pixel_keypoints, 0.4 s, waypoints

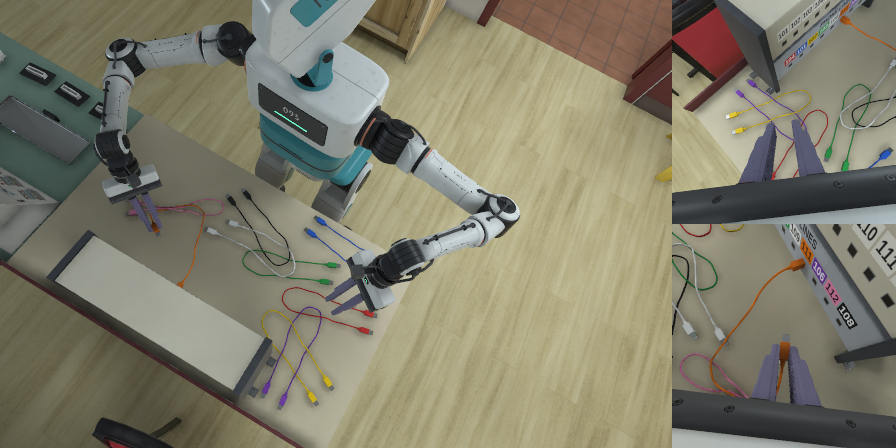R -503 2 1234, 11 74 66, -88 39 -29, 14. L -3 194 1084, -57 49 66, -40 -87 30, 24. Base. Camera 2099, 13 -37 -92

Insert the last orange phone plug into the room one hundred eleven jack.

R311438438319497433311495439 L528588500 B500500500
